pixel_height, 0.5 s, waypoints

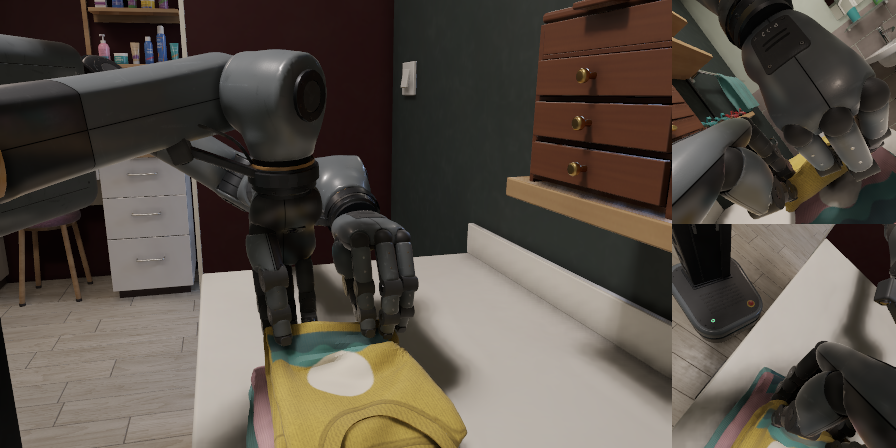R -56 222 476, 13 87 -48, -13 50 86, 2, tips 14 36 124, 24 53 125, 6 55 125, -13 48 121. L 34 222 495, 11 84 -53, -27 54 80, 0, tips 17 -36 123, 24 -53 126, 6 -53 127, -13 -47 121. Base. Camera 310, 0 24 97, 100 1 0

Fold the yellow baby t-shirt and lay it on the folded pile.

R277333081502500500498t509544476i498475487m500487493r501495497 L370326080502501500499t506460478i498530485m500517490r500500500
